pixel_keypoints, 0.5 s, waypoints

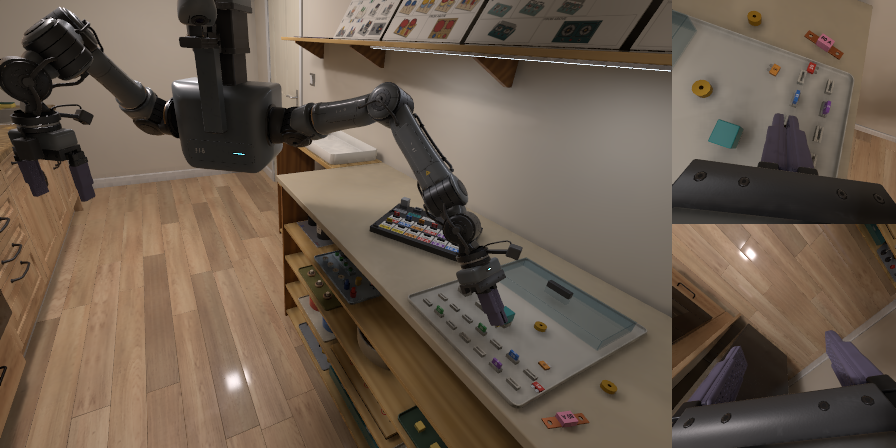R -549 -66 685, -5 88 47, 99 10 -10, 94. L 348 203 733, 34 94 -9, -81 24 -54, 4. Base. Camera 572, 5 -88 -47

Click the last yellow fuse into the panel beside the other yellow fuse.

R207360500 L615532543640596584640590585 B500500500
